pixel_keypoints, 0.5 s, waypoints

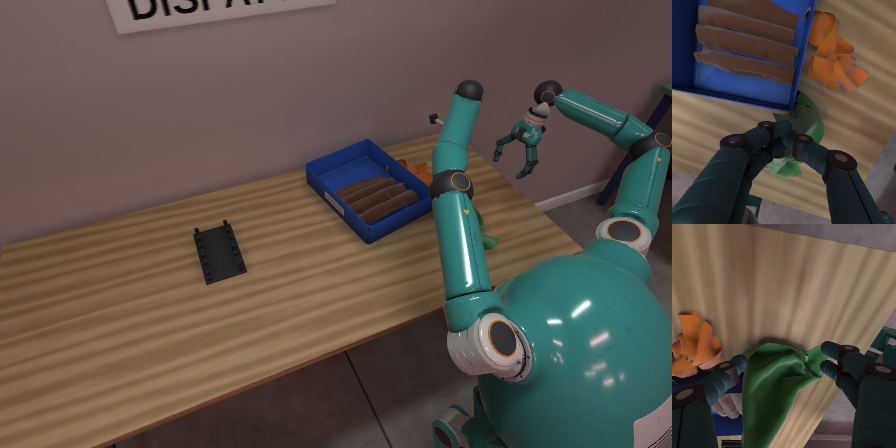R 543 -183 1289, -21 77 60, 56 60 -57, 80, tips 0 -49 145, 12 48 146, -12 48 146. L 316 -184 1222, -8 61 79, 73 -50 46, 0, tips 0 6 145, 12 0 145, -12 -2 148. Base. Camera 977, 1 -69 -72

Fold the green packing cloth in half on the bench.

R689360499657399501685425497t500500500i500500500m500501500 L626353463613397469610402468t500488494i500507497m500513493 B500500500
